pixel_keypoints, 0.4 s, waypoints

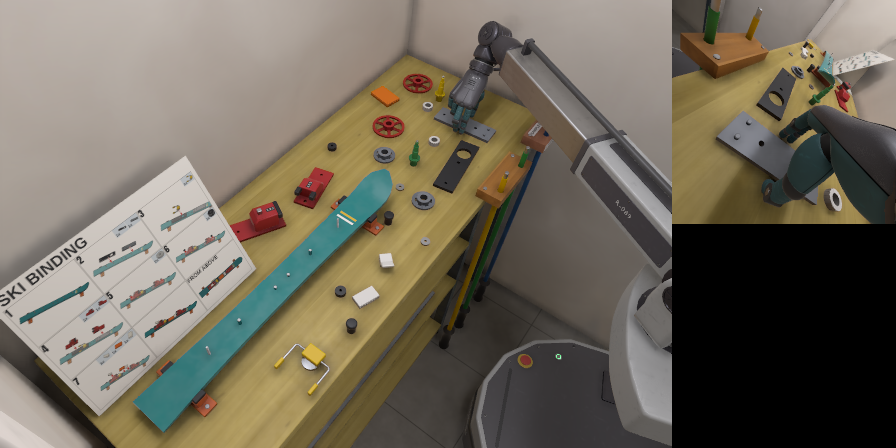R 362 -288 1495, -1 62 79, -58 64 -51, 65, tips 15 6 122, 24 86 123, 6 87 123, -9 32 78, -18 32 70. Base. Camera 1019, 0 -61 -79

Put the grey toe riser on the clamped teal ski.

R636295502633337500621358504t500505500i500495500m500492500r500500499l500500500
